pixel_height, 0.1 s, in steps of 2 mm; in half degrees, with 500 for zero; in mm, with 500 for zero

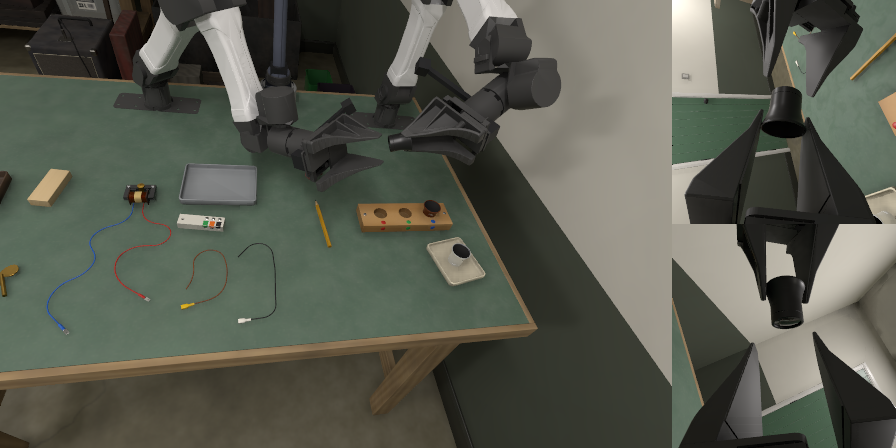R 127 372 503, 76 -30 -58, -29 -95 11, 50. L 178 348 510, -72 42 -56, 29 91 30, 37. Camera 1427, 12 75 65, 99 -15 0

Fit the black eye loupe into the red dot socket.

R369156522495504514500 L407138539500500500497
